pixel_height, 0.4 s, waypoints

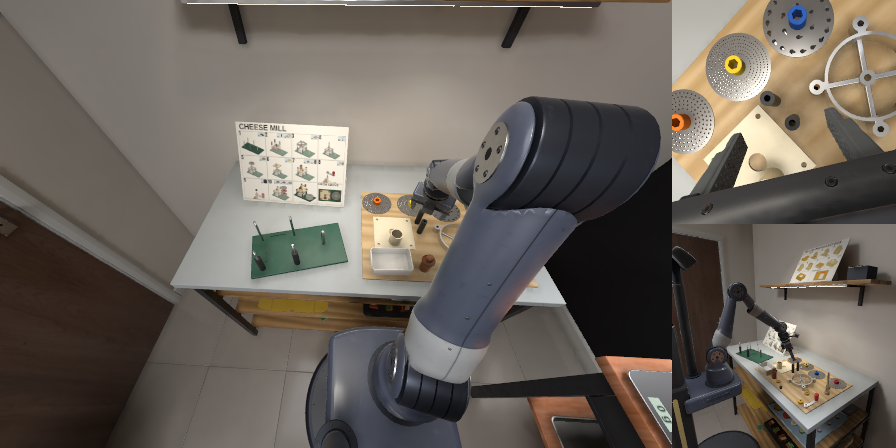R 301 551 490, 20 93 32, 85 0 -53, 84. Base. Camera 680, 0 79 62, 100 0 0

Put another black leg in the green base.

R428210128500501499500 B500500500
